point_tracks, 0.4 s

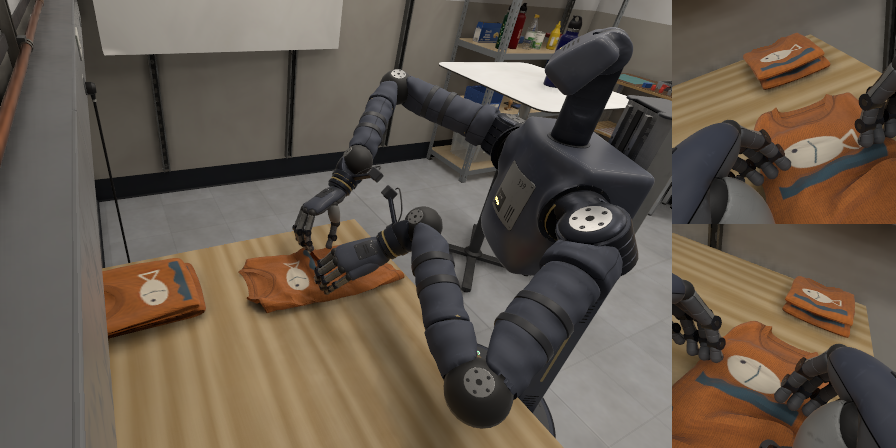R -38 47 972, -5 98 18, -85 6 -52, 35, tips 15 23 124, 21 73 125, 4 74 125, -12 75 121, -28 76 109. L -1 107 900, -36 57 74, 88 -5 47, 56, tips 15 -11 124, 21 -82 125, 4 -82 125, -13 -83 122, -28 -85 109. Base. Camera 637, 11 -83 -55
0: (320.8, 192.0, 0.951)
1: (329.0, 242.5, 0.986)
2: (308.3, 244.4, 0.957)
3: (0.015, 0.023, 0.124)
4: (0.021, 0.073, 0.125)
5: (0.004, 0.074, 0.125)
6: (-0.012, 0.075, 0.121)
7: (-0.028, 0.076, 0.109)
10: (356.8, 242.9, 0.811)
11: (349.9, 270.7, 0.917)
12: (318.7, 274.5, 0.882)
13: (0.015, -0.011, 0.124)
14: (0.021, -0.082, 0.125)
15: (0.004, -0.082, 0.125)
16: (-0.013, -0.083, 0.122)
17: (-0.028, -0.085, 0.109)
base: (0.000, 0.000, 0.000)

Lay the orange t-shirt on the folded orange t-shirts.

0: (318.8, 199.1, 0.959)
1: (326.9, 249.0, 0.995)
2: (305.4, 251.0, 0.964)
3: (0.015, 0.020, 0.124)
6: (-0.012, 0.074, 0.121)
10: (356.5, 248.0, 0.819)
11: (349.6, 275.3, 0.925)
12: (318.7, 279.1, 0.890)
